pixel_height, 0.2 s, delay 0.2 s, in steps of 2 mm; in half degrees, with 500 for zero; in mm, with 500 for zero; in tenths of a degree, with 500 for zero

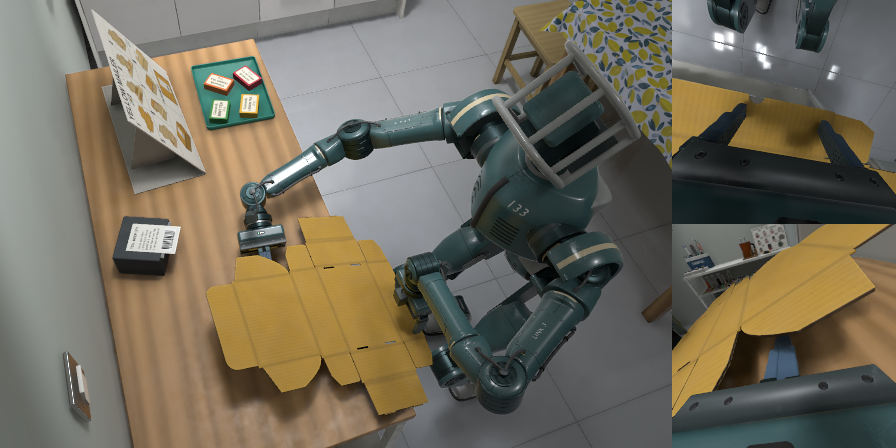R -80 1289 693, 24 29 -93, -97 -1 -25, 0. L 258 1337 640, 1 100 0, 35 0 -94, 100. Base. Camera 2120, 5 83 55, 100 -6 0

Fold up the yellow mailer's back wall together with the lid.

R270280417495500499500 L408304406498500504499 B500500500
